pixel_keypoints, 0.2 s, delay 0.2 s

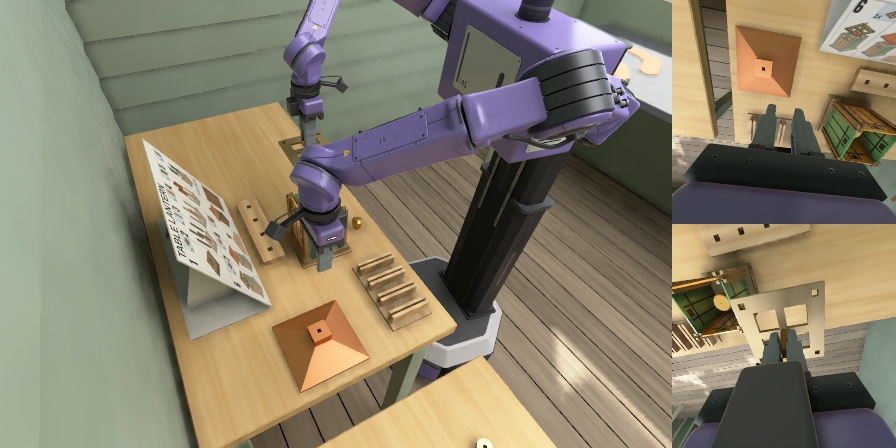R -72 -223 997, -2 70 72, -44 -65 62, 12. L -30 67 747, -2 70 72, -43 -65 62, 24. Base. Camera 806, 2 -69 -72

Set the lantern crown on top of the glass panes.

R471315474475384480472377473 L483484500 B500500500
